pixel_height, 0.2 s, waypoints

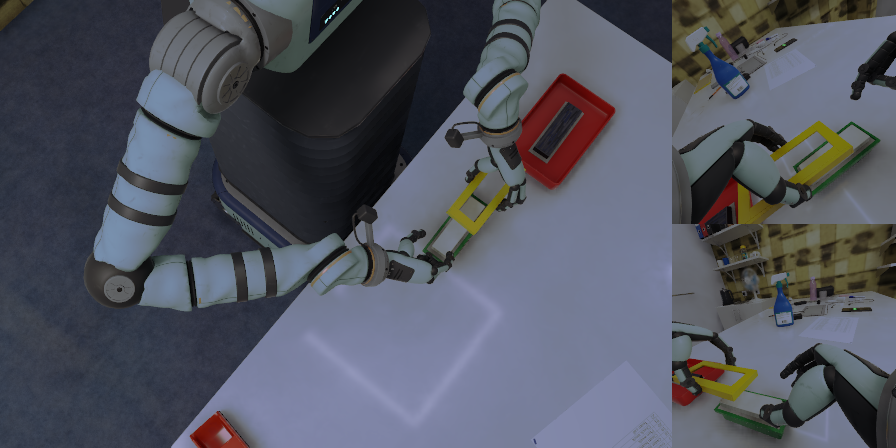R 165 1140 313, 50 60 62, 77 1 -63, 27, tips 13 12 104, 13 66 106, 6 37 62. L 255 1151 410, -28 95 -12, -76 -14 64, 53, tips 14 -7 104, 18 -73 105, 3 -73 105. Base. Camera 1243, 1 96 29, 100 -1 0

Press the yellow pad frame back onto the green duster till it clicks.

R417260113501499498500t500500500i500501500m500500500 L475206083503500498485t501487499i500508500m500506499 B500500500
